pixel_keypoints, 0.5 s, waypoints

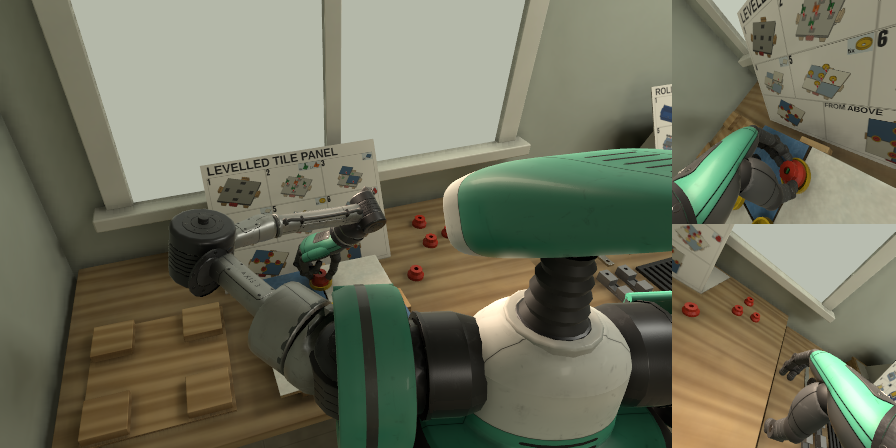R 491 51 1001, 0 80 60, -16 -59 79, 64, tips 15 7 124, 24 86 126, 7 87 125, -10 41 66, -22 39 59. L -37 108 1048, 1 79 61, 97 14 -19, 26, tips 15 -26 124, 24 -66 126, 7 -66 125, -10 -40 66, -21 -39 60. Base. Camera 798, 0 -80 -60

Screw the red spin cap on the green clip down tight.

R748464500742556497719515502t500500500i500500500m500500500r500500499l500500500 L481508502487577497479567506t501488497i499507498m499506498r500500497l500500498 B500500500
